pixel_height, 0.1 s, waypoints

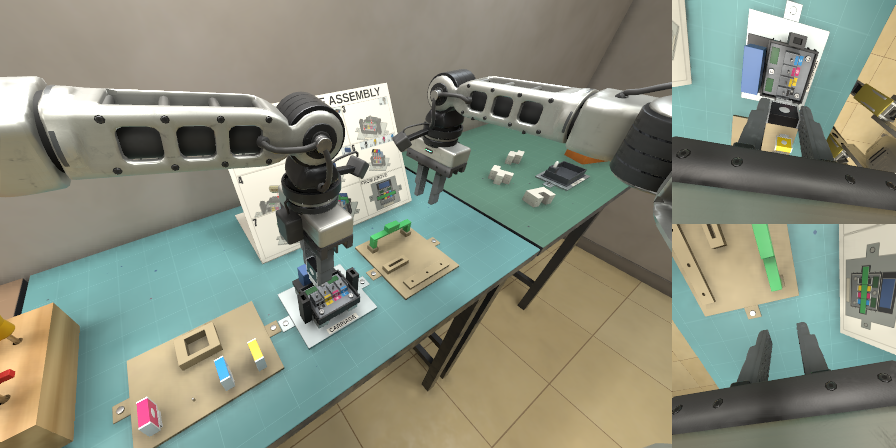R 196 346 508, 0 100 -1, -55 1 84, 30. L -28 322 283, 0 100 0, 55 0 -84, 33. Base. Camera 447, 0 65 76, 100 0 0

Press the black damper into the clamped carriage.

R426193101 L317272107500500500467 B501500500
